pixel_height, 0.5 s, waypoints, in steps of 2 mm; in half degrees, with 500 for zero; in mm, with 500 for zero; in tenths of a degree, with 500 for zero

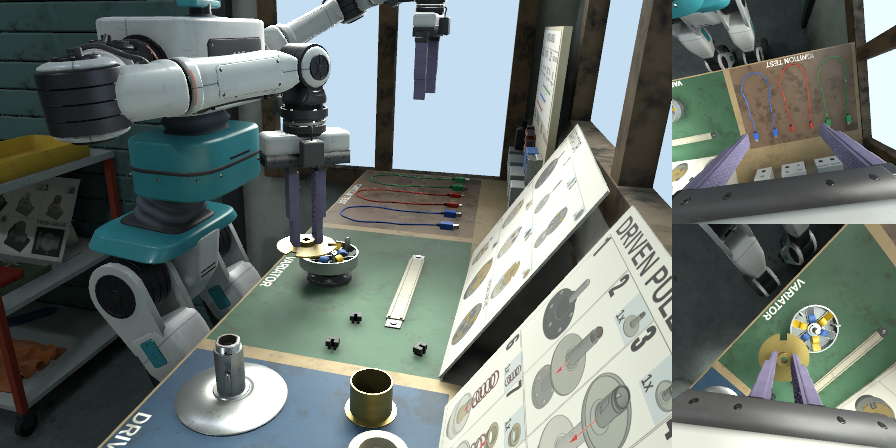R -46 309 780, 0 100 -1, 94 0 35, 25. L 206 136 1254, 0 100 0, 33 0 94, 128. Base. Camera 1217, 0 35 94, 100 0 0

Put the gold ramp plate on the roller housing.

R323218458500434500475 L424090540 B500500500
